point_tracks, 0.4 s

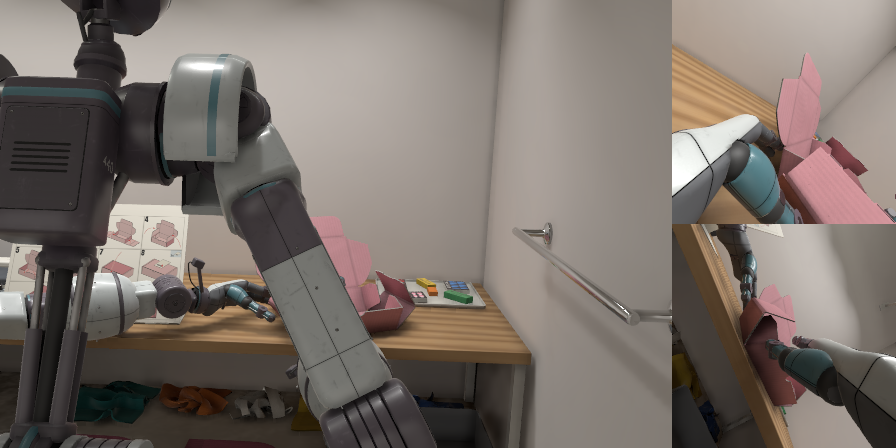R 46 246 1457, 51 47 72, -25 -72 65, 58, tips 88 108 106, 46 179 117, 7 194 120. L -150 204 1626, 93 35 -6, -13 17 -98, 114, tips 22 9 153, 30 -125 155, 6 -125 155. Base. Camera 1329, 3 -98 -17
0: (327.9, 315.5, 1.370)
1: (361.1, 351.2, 1.432)
2: (351.4, 321.5, 1.482)
3: (0.088, 0.108, 0.106)
4: (0.046, 0.179, 0.117)
5: (0.007, 0.194, 0.120)
10: (227.7, 289.1, 1.633)
11: (266.9, 315.3, 1.560)
12: (279.2, 299.0, 1.691)
13: (0.022, 0.009, 0.153)
14: (0.030, -0.125, 0.155)
15: (0.006, -0.125, 0.155)
base: (0.000, 0.000, 0.000)

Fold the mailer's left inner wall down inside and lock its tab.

0: (326.9, 316.9, 1.370)
1: (361.6, 351.7, 1.430)
2: (352.5, 321.1, 1.480)
3: (0.089, 0.108, 0.106)
4: (0.047, 0.181, 0.115)
5: (0.007, 0.195, 0.120)
10: (227.9, 288.0, 1.636)
11: (266.3, 314.8, 1.561)
12: (279.4, 298.4, 1.692)
13: (0.023, 0.009, 0.154)
